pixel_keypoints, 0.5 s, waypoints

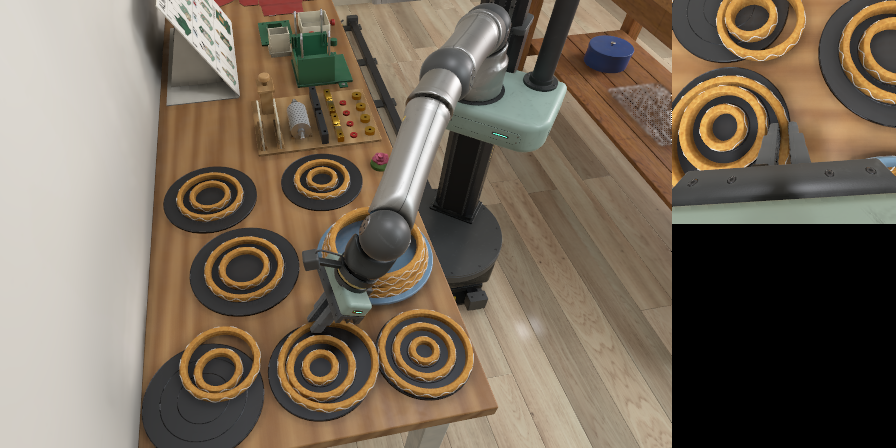R -33 170 894, -48 68 55, -28 -71 64, 11. Camera 1621, 0 -67 -75

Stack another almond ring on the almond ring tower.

R516559473482635476479617473
